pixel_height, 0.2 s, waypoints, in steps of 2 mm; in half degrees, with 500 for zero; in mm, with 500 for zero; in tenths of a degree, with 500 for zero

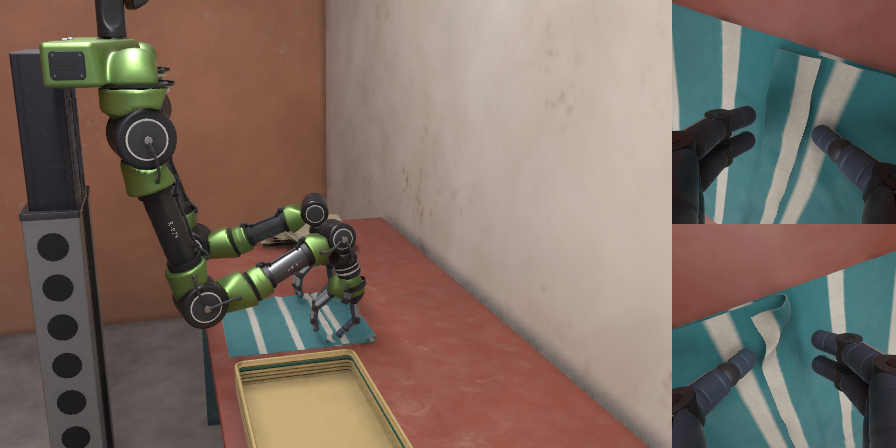R -19 708 1546, -38 93 0, -92 -38 -7, 44, tips 0 -31 146, 12 30 147, -12 30 147. L -73 707 1768, -34 92 -18, 85 38 37, 45, tips 0 31 146, 12 -31 147, -12 -31 147. Base. Camera 1539, 0 28 96, 100 0 0

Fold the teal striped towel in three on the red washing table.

R327327415t500500500i500500500m500500500 L309292416500500500501t500500500i500500500m500500500 B500500500
